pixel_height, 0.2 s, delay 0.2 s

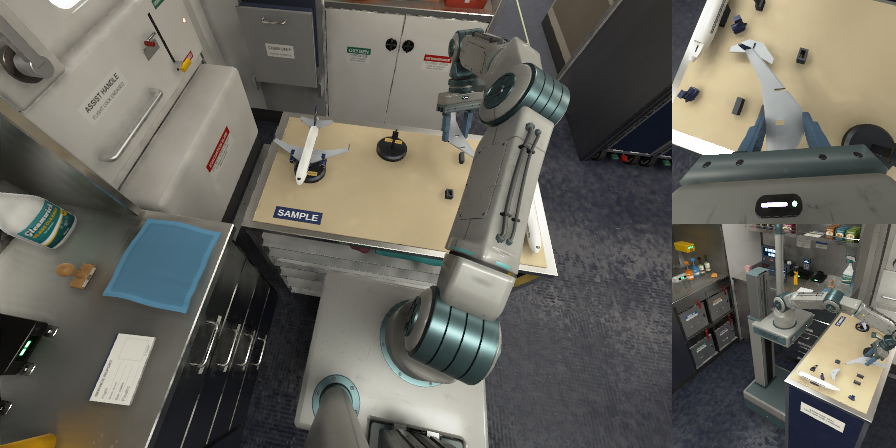R 354 592 602, 11 87 -49, -98 0 -21, 51. Base. Camera 689, 0 89 46, 100 0 0

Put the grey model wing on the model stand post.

R441127112500569500490 B500500500
